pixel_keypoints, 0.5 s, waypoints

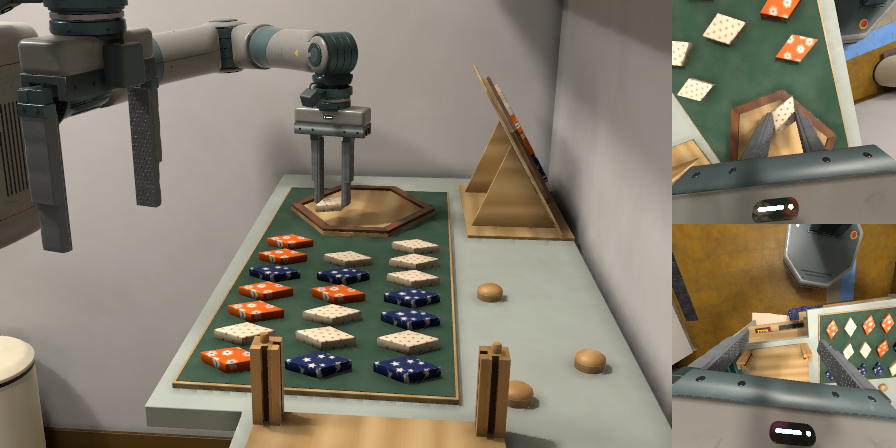R -215 -9 761, 0 95 32, 37 -30 88, 128. L -6 -49 1481, 0 95 32, -95 -10 30, 40. Base. Camera 500, 0 -95 -32

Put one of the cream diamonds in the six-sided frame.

L484353545471446537497445552 B500500500
